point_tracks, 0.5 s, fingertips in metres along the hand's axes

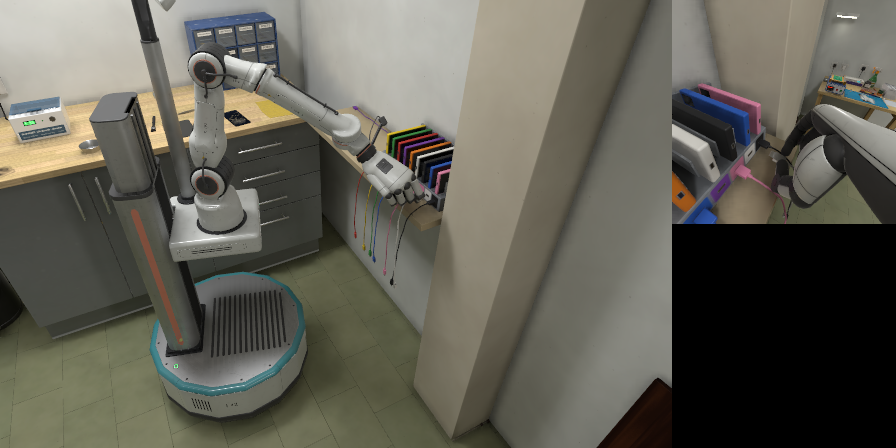R 232 -78 1378, 44 57 70, 56 43 -71, 1, tips 25 50 155, 26 81 157, 9 64 89, -15 61 80, -31 59 72. Base. Camera 1728, -1 -79 -61
0: (396.7, 172.7, 1.294)
1: (407.7, 196.4, 1.385)
2: (412.3, 199.1, 1.370)
3 thumb: (0.025, 0.050, 0.155)
4 index: (0.026, 0.081, 0.157)
5 middle: (0.009, 0.064, 0.089)
6 ring: (-0.015, 0.061, 0.080)
7 little: (-0.031, 0.059, 0.072)
base: (0.000, 0.000, 0.000)

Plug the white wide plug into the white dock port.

0: (409.8, 168.3, 1.306)
1: (410.3, 196.2, 1.397)
2: (414.8, 199.2, 1.384)
3 thumb: (0.026, 0.058, 0.151)
4 index: (0.027, 0.073, 0.153)
6 ring: (-0.015, 0.061, 0.079)
